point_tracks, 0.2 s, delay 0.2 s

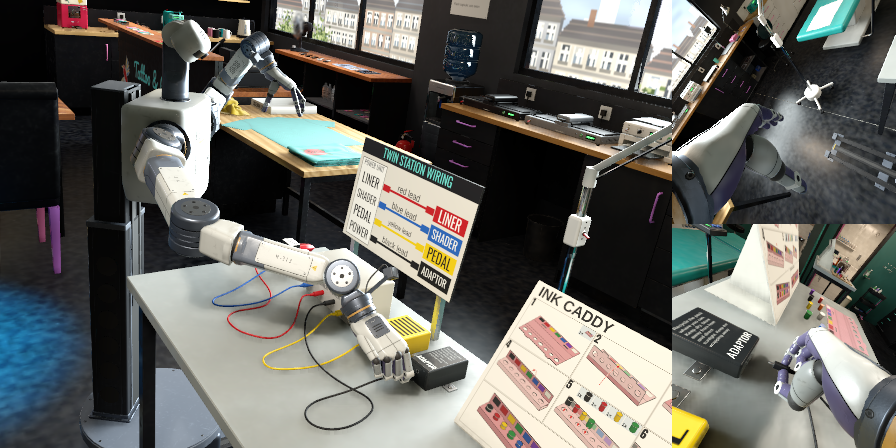R 116 301 1224, 17 92 36, 55 21 -81, 0, tips 17 35 106, 19 55 108, 7 45 63, -10 43 56, -22 42 51. L -175 -369 2071, -11 93 35, -99 -12 1, 96, tips 15 12 123, 21 -106 124, 4 -106 125, -13 -107 122, -28 -104 102. Base. Camera 726, 11 -93 -35
0: (386.2, 325.7, 1.181)
1: (392.0, 377.0, 1.232)
2: (398.6, 381.3, 1.216)
3: (0.017, 0.035, 0.106)
4: (0.019, 0.055, 0.108)
5: (0.007, 0.045, 0.063)
6: (-0.010, 0.043, 0.056)
7: (-0.022, 0.042, 0.051)
10: (284.1, 72.7, 2.029)
11: (263.6, 107.9, 2.072)
12: (298.9, 112.0, 2.071)
13: (0.015, 0.012, 0.123)
14: (0.021, -0.106, 0.124)
15: (0.004, -0.106, 0.125)
16: (-0.013, -0.107, 0.122)
17: (-0.028, -0.104, 0.102)
base: (0.000, 0.000, 0.000)

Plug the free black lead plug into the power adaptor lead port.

0: (386.1, 326.8, 1.183)
1: (391.9, 378.1, 1.234)
2: (398.4, 382.4, 1.217)
3: (0.018, 0.040, 0.105)
4: (0.020, 0.051, 0.106)
6: (-0.011, 0.043, 0.056)
7: (-0.021, 0.041, 0.052)
10: (283.9, 72.6, 2.029)
11: (263.4, 107.8, 2.071)
12: (298.7, 111.9, 2.070)
